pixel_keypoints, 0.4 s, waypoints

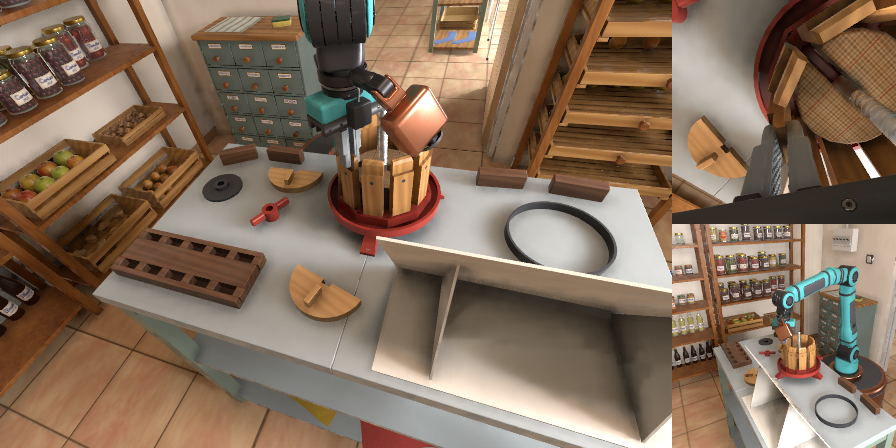R 23 -115 556, 10 67 73, 81 -48 33, 8. Camera 508, -10 -67 -74

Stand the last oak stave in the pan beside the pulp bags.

R506301502501410496523392508
